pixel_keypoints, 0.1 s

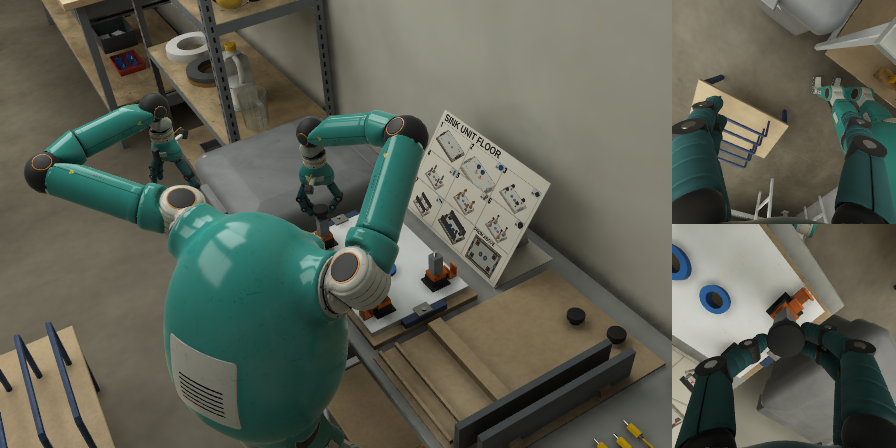R -39 -41 1848, 9 76 64, -98 -5 20, 33, tips 0 -25 145, 12 26 147, -12 25 146. L -423 -105 1885, 9 77 64, 84 29 -47, 126, tips 0 75 145, 12 -74 147, -12 -74 147. Base. Camera 2158, -9 -76 -64

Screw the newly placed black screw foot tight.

R479420500491477499478474501t500501500i500499500m500499500 L330383500 B500500500
